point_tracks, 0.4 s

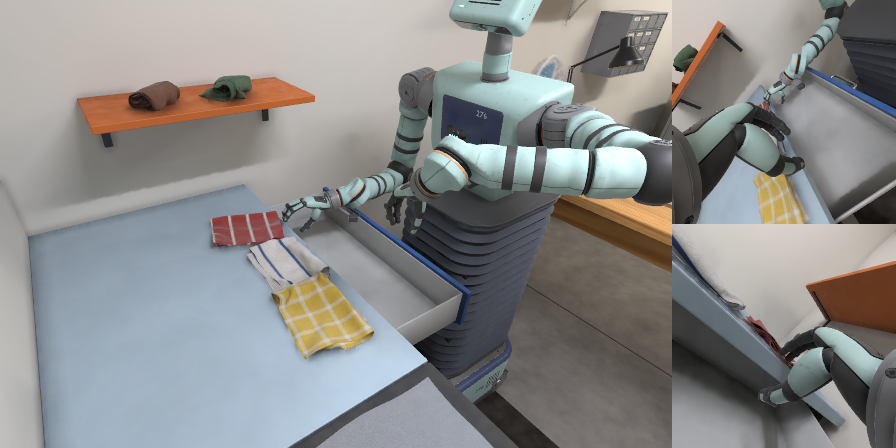R -119 -2 1156, -66 73 18, -66 -46 -59, 54, tips 13 5 105, 18 72 105, 3 71 105. L 141 1 834, -4 85 53, 57 46 -69, 36, tips 13 -15 104, 18 -64 106, 3 -64 105. Base. Camera 1414, 3 -84 -53
0: (321.1, 191.2, 1.135)
1: (302.8, 228.0, 1.178)
2: (284.1, 216.1, 1.134)
3: (0.013, 0.005, 0.105)
4: (0.018, 0.072, 0.105)
5: (0.003, 0.071, 0.105)
10: (411.1, 170.4, 0.770)
11: (412.7, 229.8, 0.815)
12: (394.2, 217.5, 0.853)
13: (0.013, -0.015, 0.104)
14: (0.018, -0.064, 0.106)
15: (0.003, -0.064, 0.105)
base: (0.000, 0.000, 0.000)

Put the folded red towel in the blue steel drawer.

0: (322.0, 192.2, 1.137)
1: (299.7, 227.1, 1.172)
2: (285.2, 216.2, 1.135)
3: (0.013, 0.012, 0.105)
4: (0.018, 0.064, 0.105)
5: (0.003, 0.065, 0.105)
10: (411.2, 170.3, 0.770)
11: (412.7, 229.7, 0.815)
12: (394.3, 217.4, 0.853)
15: (0.004, -0.064, 0.105)
